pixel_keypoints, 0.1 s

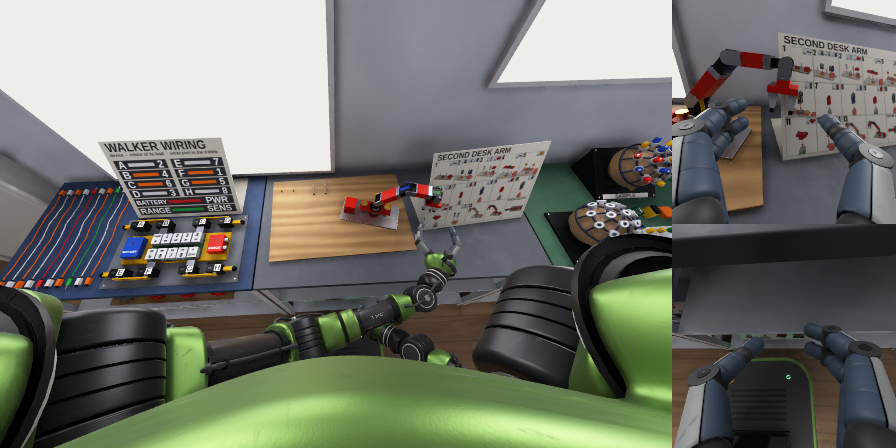R 128 300 815, -9 -21 97, 99 -11 7, 44, tips 0 -31 145, 12 30 147, -12 30 147. L 327 19 730, 10 -88 46, 99 9 -6, 80, tips 0 49 146, 12 -48 147, -12 -48 147. Base. Camera 1522, 0 -49 -87

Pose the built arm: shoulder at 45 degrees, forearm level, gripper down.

done
